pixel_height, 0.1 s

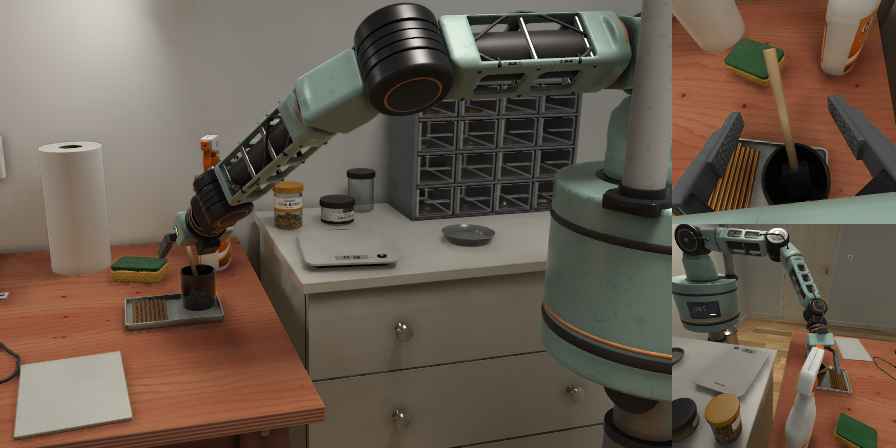R -264 412 1265, -40 59 70, 86 -1 51, 80. Camera 508, 0 28 96, 100 0 0

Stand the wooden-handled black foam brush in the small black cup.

R188244106500500500500
